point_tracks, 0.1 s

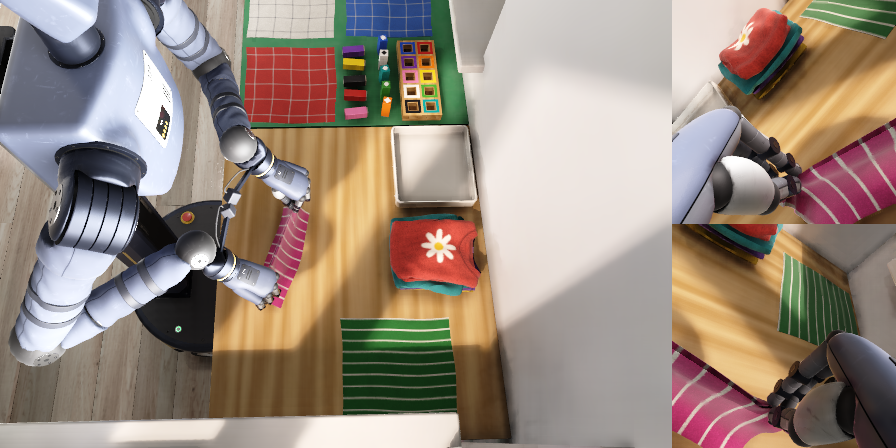R -154 136 1154, 0 37 93, 95 28 -11, 0, tips 13 38 125, 20 51 126, 5 51 125, -12 47 122, -28 49 109. L -99 -44 1221, -1 38 93, -96 -26 10, 0, tips 17 -43 125, 22 -55 127, 2 -47 124, -12 -47 122, -28 -49 110. Base. Camera 1985, 1 -37 -93
0: (256.5, 269.7, 1.043)
1: (259.5, 284.5, 1.155)
2: (268.2, 287.1, 1.153)
3: (0.013, 0.038, 0.125)
4: (0.020, 0.051, 0.126)
5: (0.005, 0.051, 0.125)
6: (-0.012, 0.047, 0.122)
7: (-0.028, 0.049, 0.109)
10: (288.0, 180.3, 1.110)
11: (287.8, 202.8, 1.222)
12: (296.1, 205.0, 1.220)
13: (0.017, -0.043, 0.125)
14: (0.022, -0.055, 0.127)
15: (0.002, -0.047, 0.124)
16: (-0.012, -0.047, 0.122)
17: (-0.028, -0.049, 0.110)
base: (0.000, 0.000, 0.000)

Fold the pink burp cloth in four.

0: (256.4, 269.7, 1.042)
1: (259.4, 284.5, 1.155)
2: (268.1, 287.1, 1.153)
3: (0.019, 0.073, 0.107)
4: (0.019, 0.032, 0.117)
5: (0.005, 0.042, 0.120)
6: (-0.012, 0.048, 0.122)
10: (287.1, 178.6, 1.108)
11: (286.8, 201.1, 1.220)
12: (295.2, 203.2, 1.219)
13: (0.020, -0.076, 0.108)
14: (0.019, -0.030, 0.116)
15: (0.004, -0.039, 0.120)
